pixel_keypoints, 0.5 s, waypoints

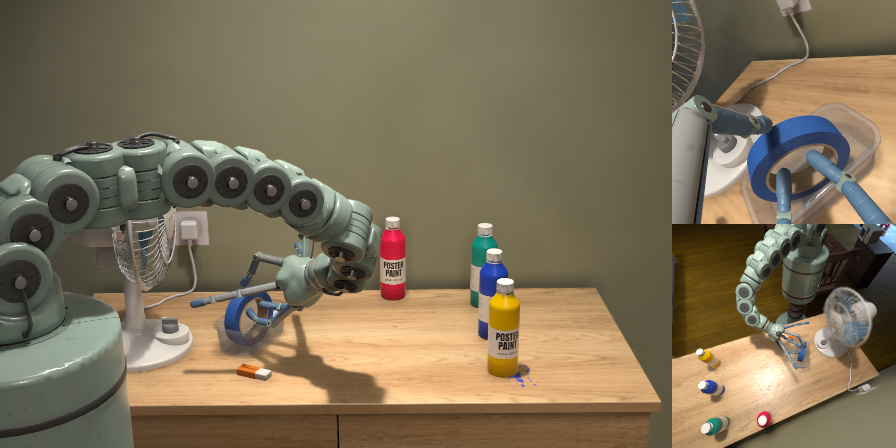R -159 138 1859, -64 24 73, 43 90 8, 43, tips 0 -28 191, 138 -45 166, 17 23 192, -16 22 192, -138 -45 166. Camera 1654, -2 -95 -32

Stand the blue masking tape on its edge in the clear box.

R468582466420576468436626468i499500500m499499500r500501500l500500500
